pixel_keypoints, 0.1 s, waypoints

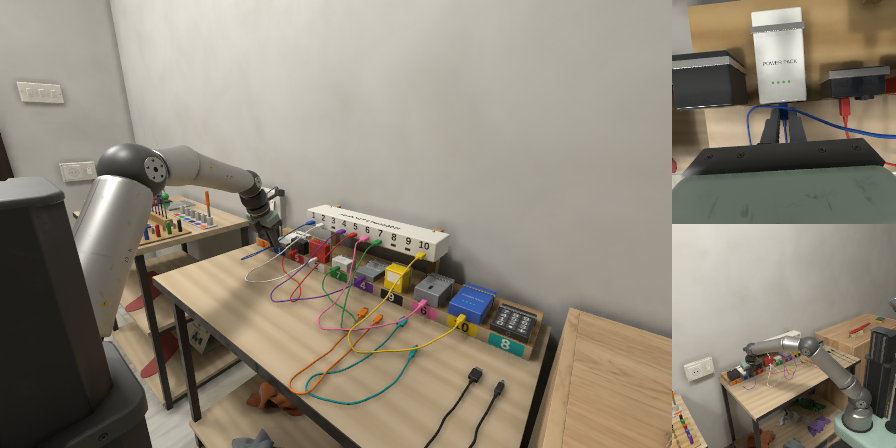R -202 62 993, 23 79 56, 77 21 -61, 12. Base. Camera 423, 2 -95 -31

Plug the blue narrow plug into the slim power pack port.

R424482500434524503442529496 B500500500
